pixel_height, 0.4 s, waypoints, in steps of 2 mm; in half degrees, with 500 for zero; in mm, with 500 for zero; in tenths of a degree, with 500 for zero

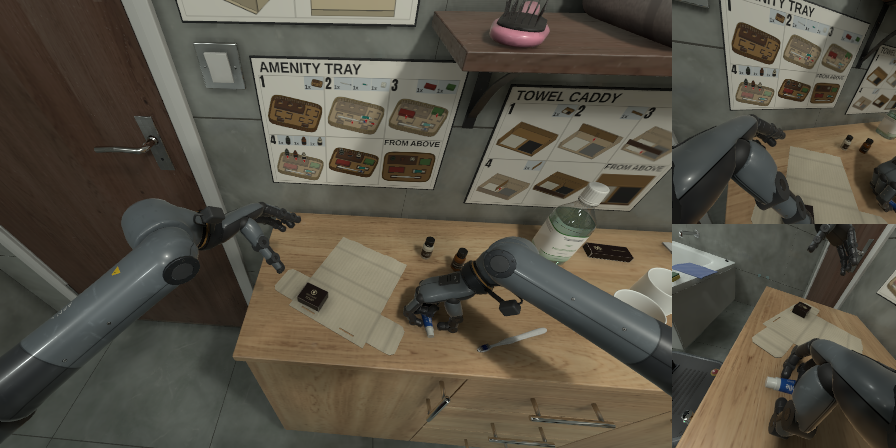R 195 590 286, -6 96 -29, -94 5 35, 15, tips 18 23 107, 26 66 108, 6 44 75, -13 40 67. L -98 427 379, 70 71 -7, -10 -1 -100, 96, tips 17 13 122, 29 -106 123, 6 -107 125, -18 -107 121. Base. Camera 1387, 0 71 71, 100 0 0

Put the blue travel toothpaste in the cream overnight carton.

R427325399500500500492t499506500i499494500m500500500r500500500 L285241480t500500500i500500500m500500500 B500500500
